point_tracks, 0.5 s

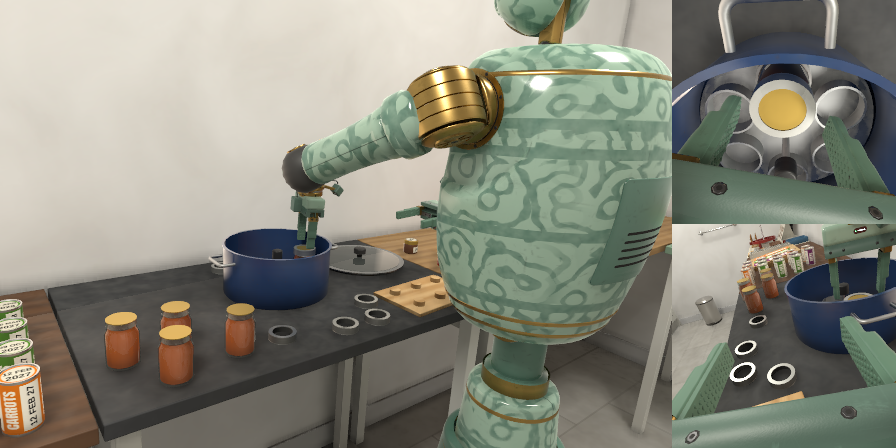R 199 -13 1256, -86 18 -48, -51 -24 83, 90. L -79 41 1266, -11 97 23, 36 26 -90, 70. Base. Camera 479, 6 -97 -25
0: (446.1, 210.6, 1.313)
1: (425.6, 223.3, 1.210)
2: (398.4, 213.4, 1.302)
10: (309.0, 193.8, 1.238)
11: (310.1, 243.7, 1.226)
12: (299.7, 233.9, 1.306)
base: (0.000, 0.000, 0.000)

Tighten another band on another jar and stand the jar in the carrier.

0: (446.1, 210.5, 1.313)
1: (425.6, 223.2, 1.210)
2: (398.5, 213.4, 1.301)
10: (341.2, 178.0, 1.169)
11: (351.5, 229.9, 1.169)
12: (323.8, 222.3, 1.224)
